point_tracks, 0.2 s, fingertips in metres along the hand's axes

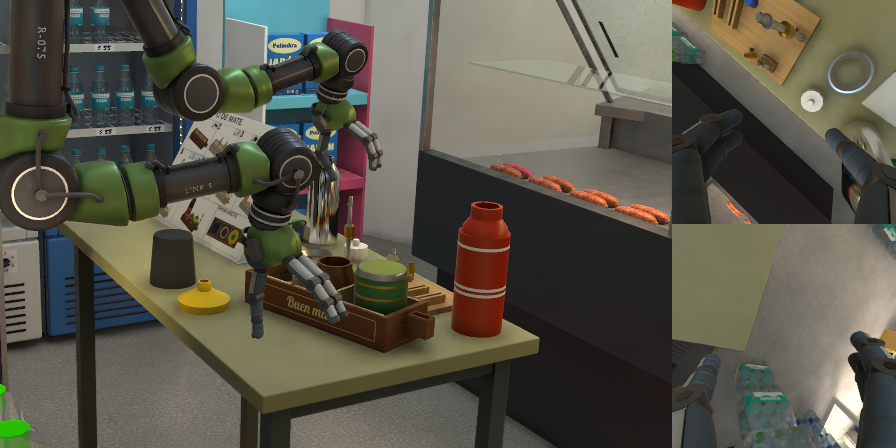R -59 139 1491, 30 95 4, 80 -23 -56, 126, tips 0 -75 146, 12 74 147, -12 74 147. L 34 -113 2080, 35 92 16, -82 22 53, 84, tips 0 51 145, 12 -50 147, -12 -50 147. Base. Camera 666, 5 -96 -28
0: (268.9, 240.4, 1.486)
1: (256.4, 327.7, 1.531)
2: (334.4, 309.7, 1.450)
3 thumb: (0.000, -0.075, 0.146)
4 index: (0.012, 0.074, 0.147)
5 middle: (-0.012, 0.074, 0.147)
10: (331.4, 111.4, 2.061)
11: (331.1, 173.5, 2.107)
12: (373.5, 160.8, 2.053)
13 thumb: (0.000, 0.051, 0.145)
14 index: (0.012, -0.050, 0.147)
15 middle: (-0.012, -0.050, 0.147)
base: (0.000, 0.000, 0.000)

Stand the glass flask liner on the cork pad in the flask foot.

0: (269.0, 240.4, 1.485)
1: (256.4, 327.7, 1.531)
2: (334.5, 309.8, 1.450)
10: (331.8, 87.9, 2.098)
11: (325.5, 147.6, 2.153)
12: (364.9, 142.1, 2.088)
